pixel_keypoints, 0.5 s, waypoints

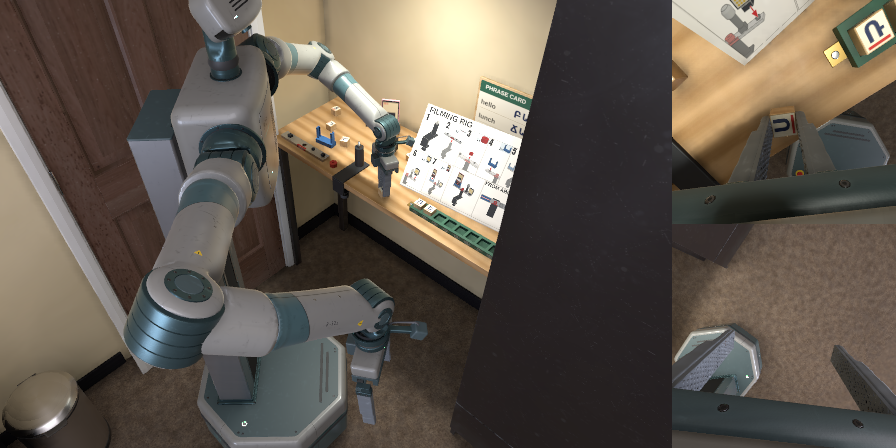R 82 321 1046, 12 72 68, -27 69 -68, 128. L 169 -121 1851, 4 71 70, 31 66 -68, 31. Base. Camera 1249, -4 -71 -70

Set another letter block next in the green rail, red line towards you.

R536689500 L567396457565442464565436453 B500500500
